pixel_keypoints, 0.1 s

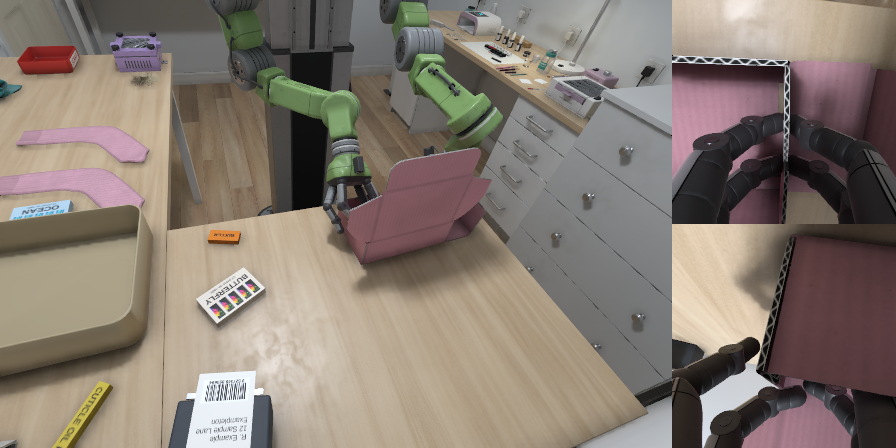R 41 2 714, 12 99 -7, 89 -7 46, 22, tips 18 -27 147, 18 12 142, -18 24 146, -18 10 132. L 229 -24 805, -10 66 74, 92 -22 32, 0, tips 18 7 146, 18 -6 146, -18 -6 141, -18 8 141. Base. Camera 566, 8 -70 -71

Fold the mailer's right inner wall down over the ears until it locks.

R510420501513502506523501496t500500499i500494498m500499499r500489507 L610428506596483505589486505t500477487i500530481m500510495r500488495 B500500500
